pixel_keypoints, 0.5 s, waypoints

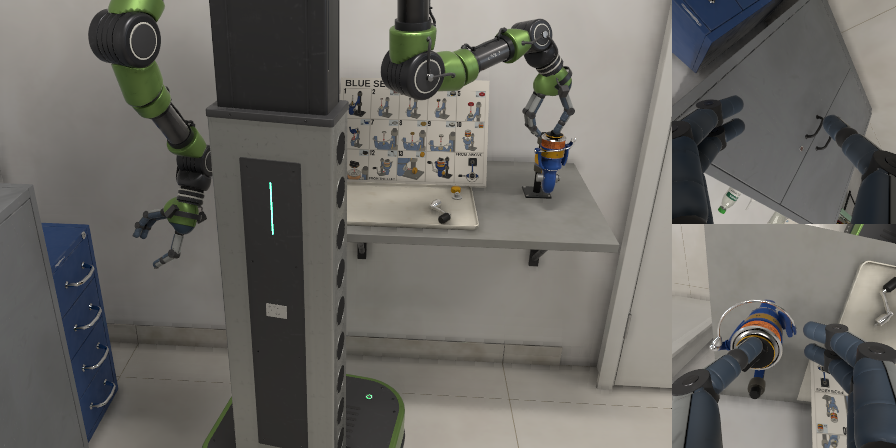R 512 -233 1726, 0 89 45, -99 8 -15, 38, tips 0 -29 146, 12 26 147, -12 26 147. L -428 54 1632, -70 66 28, 53 74 -42, 72, tips 0 45 145, 12 -44 146, -12 -44 146. Base. Camera 1567, 0 -89 -45

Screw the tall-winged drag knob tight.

R706278519709348518691350518t500502500i500500500m500500500 L347482500324558499305510501t500500500i500500500m500500500 B500500500
